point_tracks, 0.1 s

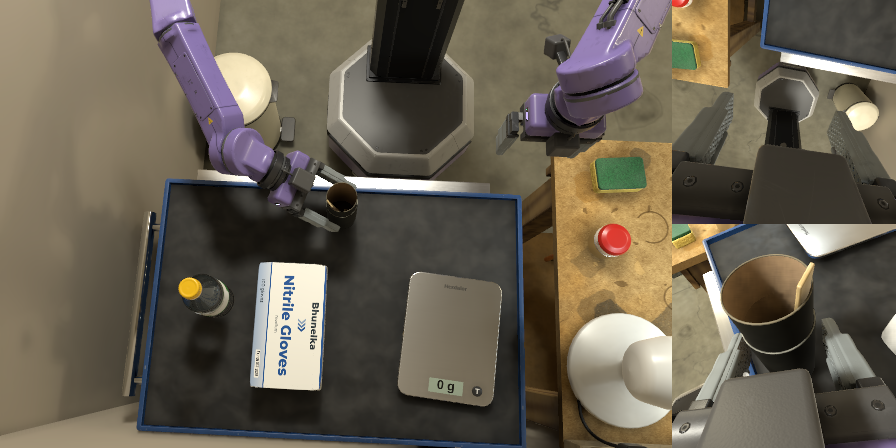R 6 -32 1053, 82 42 39, -37 91 -20, 71. L 296 -116 857, 0 22 98, -100 -5 1, 94. Camera 1080, 0 -22 -98
0: (281.6, 174.8, 1.007)
1: (347.7, 182.6, 1.062)
2: (328.9, 227.9, 1.044)
10: (567.6, 111.2, 0.739)
11: (497.2, 142.4, 0.857)
12: (575.1, 146.0, 0.856)

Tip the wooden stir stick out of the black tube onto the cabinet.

0: (287.7, 177.9, 1.011)
1: (353.2, 185.8, 1.067)
2: (334.4, 230.8, 1.049)
10: (567.6, 110.6, 0.739)
11: (497.2, 141.9, 0.857)
12: (575.0, 145.5, 0.856)
